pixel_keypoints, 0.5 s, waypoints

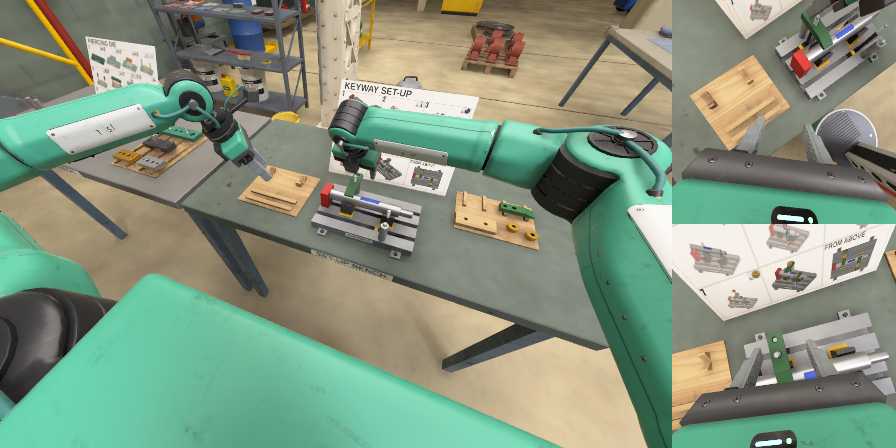R 71 -152 667, 21 22 95, 90 35 -28, 65. L -184 -141 591, 39 43 81, 41 71 -57, 55. Base. Camera 562, 0 -63 -78

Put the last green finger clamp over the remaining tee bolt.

R588397480582424479603452442 L391363500 B500500500
